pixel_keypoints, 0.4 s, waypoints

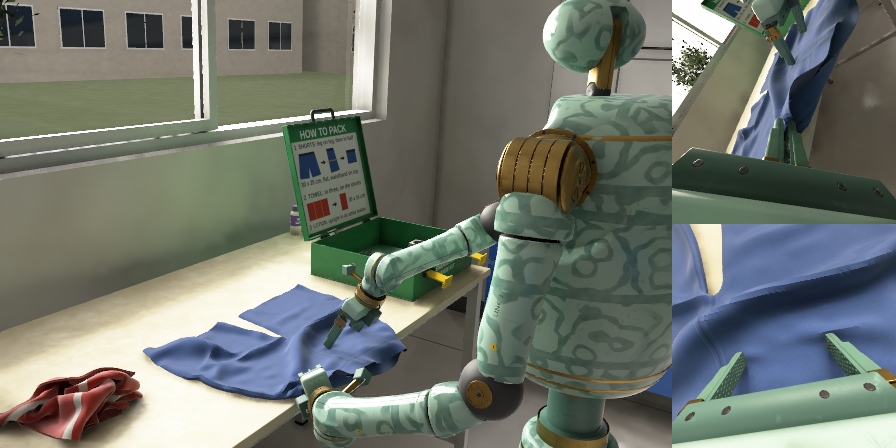R 19 262 1552, -42 75 51, 59 -20 79, 110. L -50 321 1311, -24 -5 97, 35 93 14, 4. Base. Camera 684, 3 -96 -27

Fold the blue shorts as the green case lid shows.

R529612500491678500522651500 L488764498477749499471723497 B500500500
